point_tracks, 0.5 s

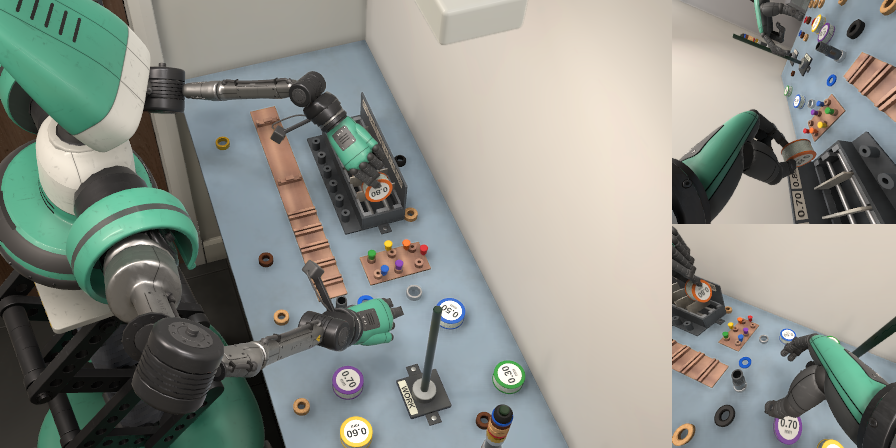R 46 172 1625, -14 25 96, 94 -27 21, 75, tips 15 2 124, 24 91 125, 7 91 125, -10 40 66, -21 39 59. L 74 -91 1807, 54 47 69, -33 -64 69, 10, tips 15 -28 124, 16 -62 126, 6 -45 63, -10 -42 56, -22 -41 51. Base. Camera 1540, 0 -60 -80
0: (373.1, 308.6, 1.510)
1: (336.1, 327.1, 1.615)
2: (385.5, 311.4, 1.635)
3: (0.015, 0.002, 0.124)
4: (0.024, 0.091, 0.125)
5: (0.007, 0.091, 0.125)
6: (-0.010, 0.040, 0.066)
7: (-0.021, 0.039, 0.059)
10: (339.8, 145.3, 1.724)
11: (369.6, 172.8, 1.818)
12: (375.1, 182.0, 1.797)
13: (0.015, -0.028, 0.124)
14: (0.016, -0.062, 0.126)
15: (0.006, -0.045, 0.063)
16: (-0.010, -0.042, 0.056)
17: (-0.022, -0.041, 0.051)
base: (0.000, 0.000, 0.000)

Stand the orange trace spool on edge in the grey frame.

0: (355.1, 352.0, 1.534)
1: (323.2, 375.7, 1.636)
2: (372.8, 360.9, 1.654)
3: (0.015, 0.001, 0.124)
4: (0.024, 0.092, 0.125)
5: (0.007, 0.092, 0.125)
6: (-0.010, 0.040, 0.065)
7: (-0.020, 0.038, 0.059)
10: (342.4, 150.8, 1.741)
11: (370.4, 173.5, 1.840)
12: (373.6, 180.8, 1.828)
13: (0.016, -0.040, 0.121)
14: (0.017, -0.051, 0.122)
17: (-0.021, -0.041, 0.051)
